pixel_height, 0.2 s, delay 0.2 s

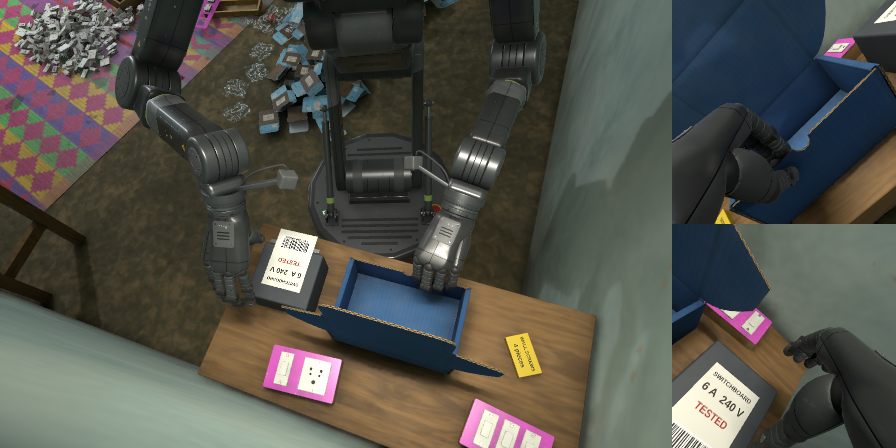R -238 723 255, 0 100 0, -13 0 -99, 96, tips 15 -10 124, 21 103 125, 4 104 125, -12 104 122, -28 101 104. L 58 793 247, -11 94 -32, 48 34 81, 0, tips 16 -40 124, 21 -54 125, 4 -52 125, -12 -49 122, -27 -51 109. Base. Camera 865, -12 90 41, 99 13 0

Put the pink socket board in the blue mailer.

R268301125498504501500t500501500i500499500m500500500r500500500l500501500 L444266076500500500501t502485494i499509496m500504498r501503499l500501500 B500500500
